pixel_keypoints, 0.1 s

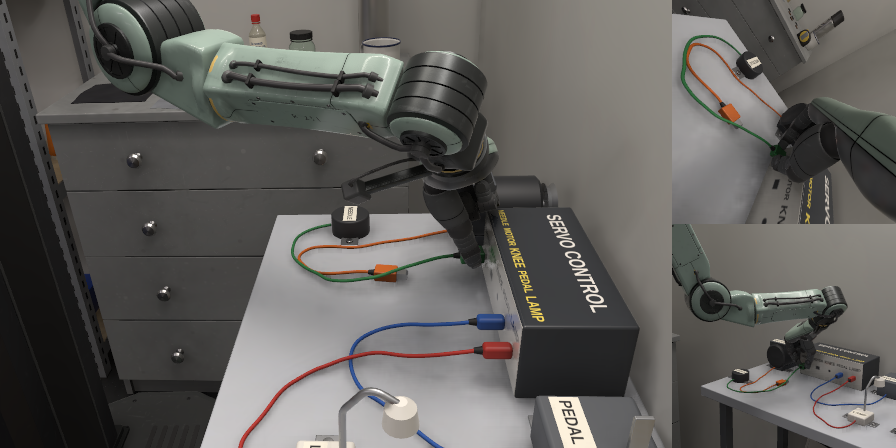R 160 26 736, 39 80 46, 4 -51 86, 4, tips 22 40 148, 23 72 150, 8 54 77, -14 51 68. Base. Camera 430, -5 -88 -48

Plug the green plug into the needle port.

R612407497644540498642527493t504540480i508458476m500500500r500500499 B500500500
